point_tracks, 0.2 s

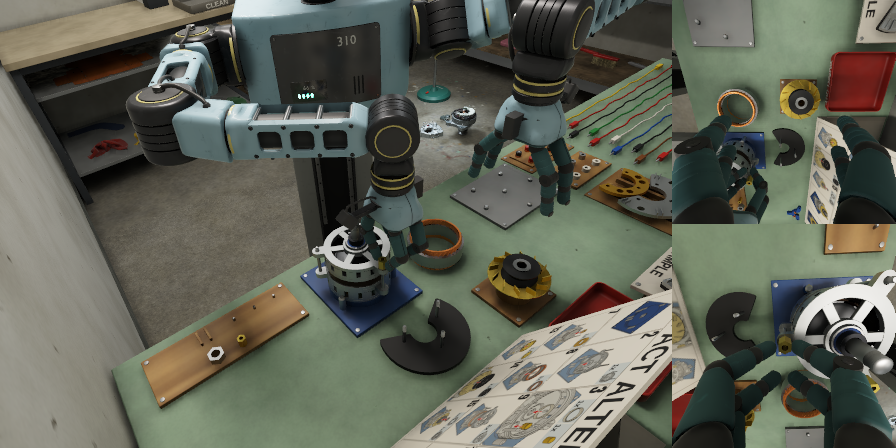R 90 47 687, 8 76 65, -56 -50 66, 14, tips 18 -15 129, 19 15 131, -19 12 128, -19 -11 128. L 266 -62 638, 9 76 65, 59 49 -65, 110, tips 19 63 131, 19 -63 131, -19 -63 131, -19 63 132. Base. Camera 611, -9 -76 -65
0: (391.5, 191.6, 0.609)
1: (398.6, 258.5, 0.676)
2: (384.6, 246.6, 0.698)
3: (0.018, -0.015, 0.129)
4: (0.019, 0.015, 0.131)
5: (-0.019, 0.012, 0.128)
6: (-0.019, -0.011, 0.128)
10: (532.8, 105.1, 0.561)
11: (556.3, 201.0, 0.597)
12: (480.4, 163.5, 0.680)
13: (0.019, 0.063, 0.131)
14: (0.019, -0.063, 0.131)
15: (-0.019, -0.063, 0.131)
16: (-0.019, 0.063, 0.132)
base: (0.000, 0.000, 0.000)

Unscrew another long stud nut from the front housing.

0: (393.8, 194.7, 0.604)
1: (397.8, 266.1, 0.664)
2: (389.8, 245.9, 0.699)
3: (0.018, -0.020, 0.130)
4: (0.019, 0.022, 0.131)
5: (-0.019, 0.022, 0.130)
6: (-0.019, -0.021, 0.130)
10: (532.5, 105.1, 0.561)
11: (556.1, 201.0, 0.596)
12: (480.3, 163.6, 0.680)
13: (0.019, 0.064, 0.131)
14: (0.019, -0.064, 0.131)
15: (-0.019, -0.064, 0.131)
